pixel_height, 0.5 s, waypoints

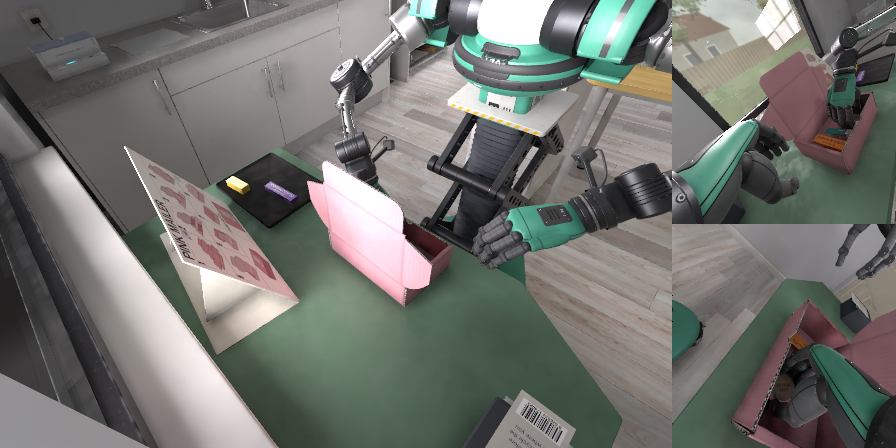R 54 621 578, -12 99 4, 65 11 -75, 38, tips 15 21 124, 21 74 125, 4 74 125, -12 69 122, -27 71 109. L 236 491 398, -38 92 10, 92 37 11, 40, tips 15 -19 124, 21 -74 126, 4 -74 125, -13 -75 121, -28 -76 109. Base. Camera 643, -6 71 70, 100 9 0

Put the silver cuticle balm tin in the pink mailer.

R380229027500500500504t500498500i500503500m500503500r500503500l500503500 L492248151t500500500l500501500 B500500500
